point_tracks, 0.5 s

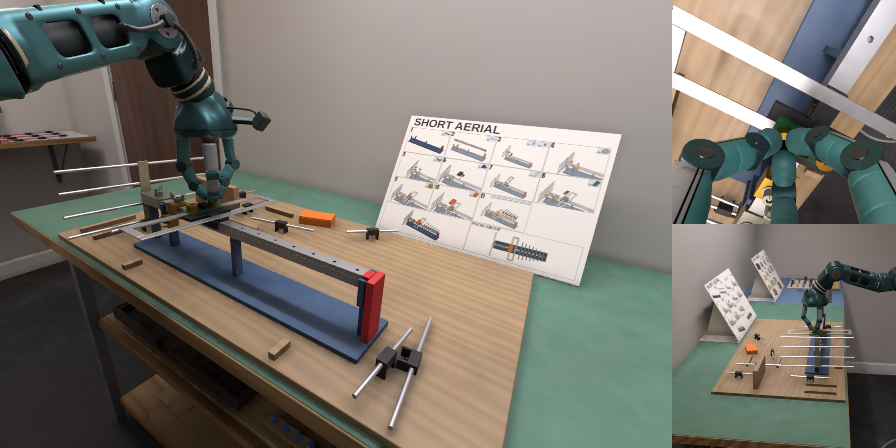R -210 -55 556, -5 92 38, -58 29 -76, 5, tips 0 -11 153, 9 5 152, -10 6 152. Base. Camera 315, 5 -92 -38
0: (203.7, 116.7, 0.510)
1: (217.6, 189.2, 0.565)
2: (204.7, 192.3, 0.546)
3: (0.000, -0.011, 0.153)
4: (0.009, 0.005, 0.152)
5: (-0.010, 0.006, 0.152)
base: (0.000, 0.000, 0.000)

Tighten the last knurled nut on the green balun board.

0: (204.2, 120.3, 0.512)
1: (218.5, 194.5, 0.556)
2: (204.0, 193.3, 0.559)
4: (0.009, 0.006, 0.152)
5: (-0.010, 0.006, 0.153)
